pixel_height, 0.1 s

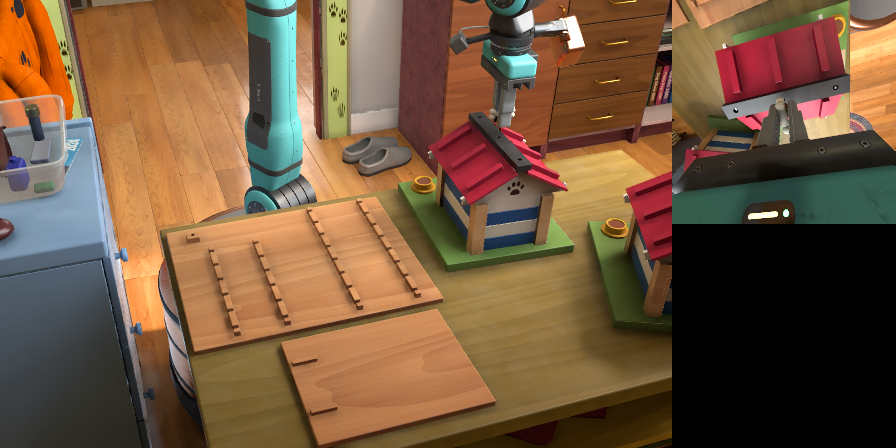R 276 607 1213, 0 100 0, -24 0 97, 13. Camera 839, 0 56 83, 100 1 0

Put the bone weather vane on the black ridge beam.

R500118230500500500488
